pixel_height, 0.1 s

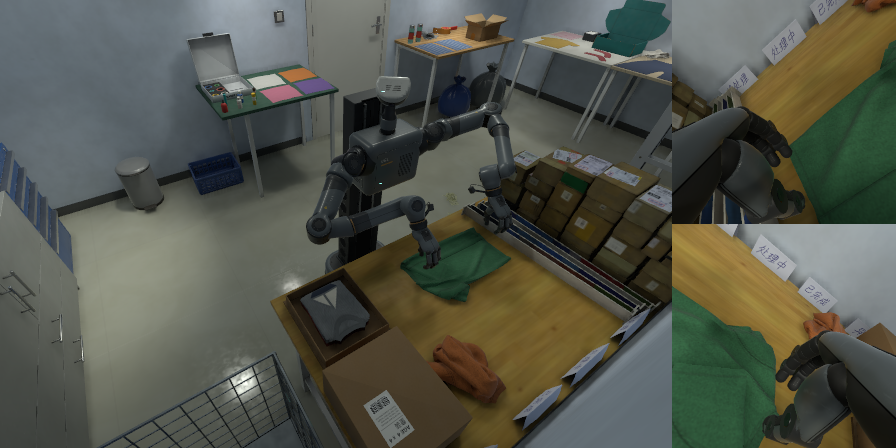R 342 987 874, 1 100 0, 49 0 -87, 40, tips 17 18 124, 26 74 125, 6 75 125, -15 75 121. L 652 989 1052, 1 100 0, -49 0 87, 40, tips 17 -19 124, 26 -75 124, 6 -75 125, -15 -75 121. Base. Camera 1103, 0 68 73, 100 0 0

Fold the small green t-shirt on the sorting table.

R430260114500498500499t500500500i500500500m500501501r500499500 L493227112500500500499t500500500i500499501m500500500r500501501 B500500500
